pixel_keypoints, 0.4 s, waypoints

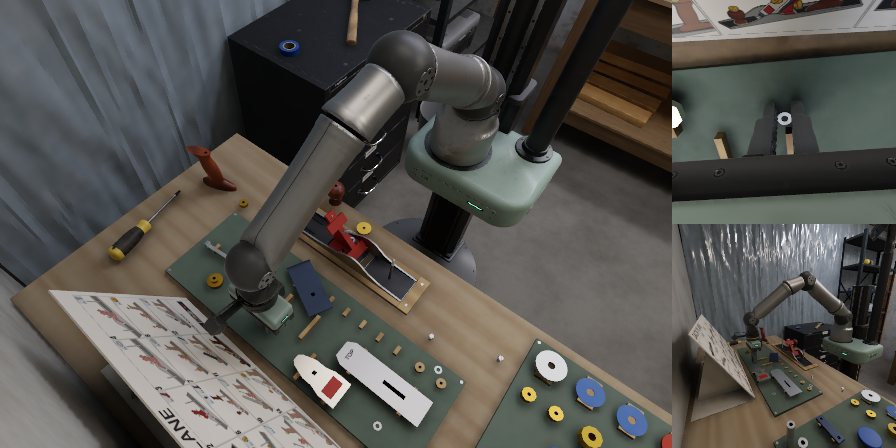R -132 190 838, -3 57 82, -78 -53 34, 13. Base. Camera 1639, 3 -57 -82

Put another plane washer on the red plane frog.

R424589472436640476426627474 B500500500
